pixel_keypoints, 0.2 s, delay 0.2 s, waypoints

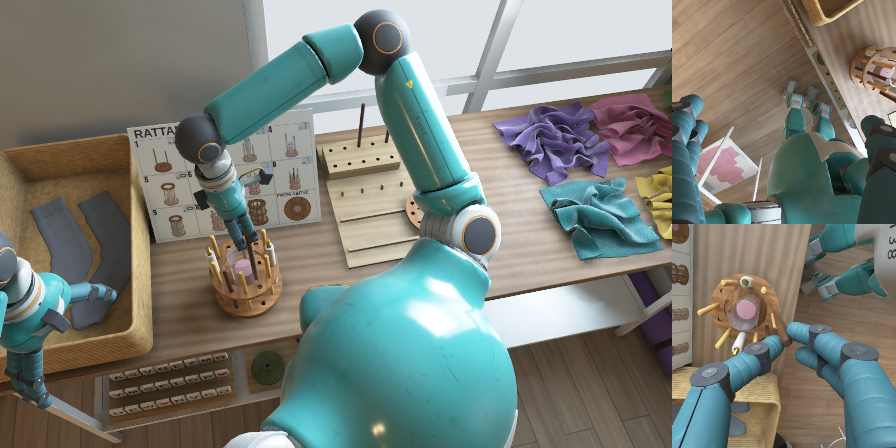R -168 14 933, 11 58 81, 42 71 -57, 5, tips 0 -9 146, 12 10 148, -12 17 147. L -340 154 672, -3 51 86, 39 -78 49, 126, tips 0 75 145, 12 -74 147, -12 -74 147. Base. Camera 1162, 4 -52 -85

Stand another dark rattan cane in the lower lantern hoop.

R388452508406508506410519509t500505498i500492497m500500500 L194623501 B500500500
